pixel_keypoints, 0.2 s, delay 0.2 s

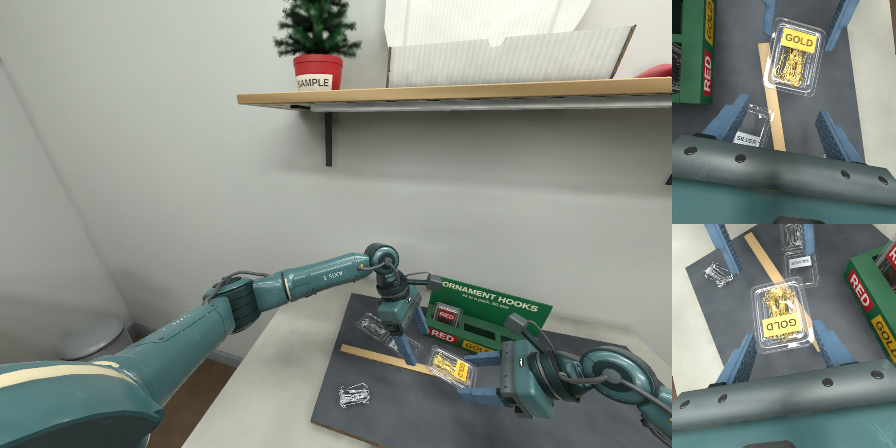R 264 302 444, -57 48 67, 58 -34 74, 68. L 179 263 496, 40 91 8, -59 33 -74, 82. Base. Camera 548, 0 -91 -41

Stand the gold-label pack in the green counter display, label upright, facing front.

R702723499629754505634702495 L559604500 B500518489
